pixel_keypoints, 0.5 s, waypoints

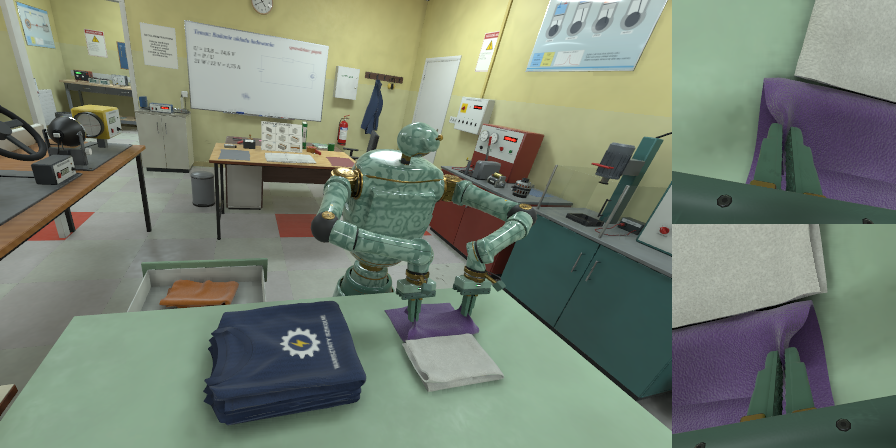R 242 290 935, -3 98 21, -96 3 -27, 5. L 433 291 993, -11 97 23, -95 -3 -30, 6. Base. Camera 1459, 13 -90 -41

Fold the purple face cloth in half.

R573575534575627532566628530 L629571532618620528626620530 B500500500
